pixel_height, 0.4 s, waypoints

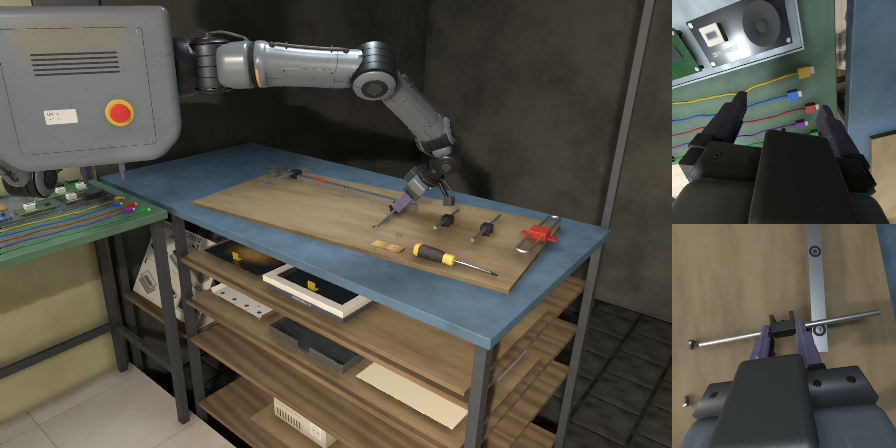R 183 524 1438, -48 76 44, 54 -14 83, 31. L -698 477 1554, 0 100 0, 93 0 37, 94. Base. Camera 568, 0 38 93, 100 0 0

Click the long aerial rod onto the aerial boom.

R400198058499500499469 B500500500
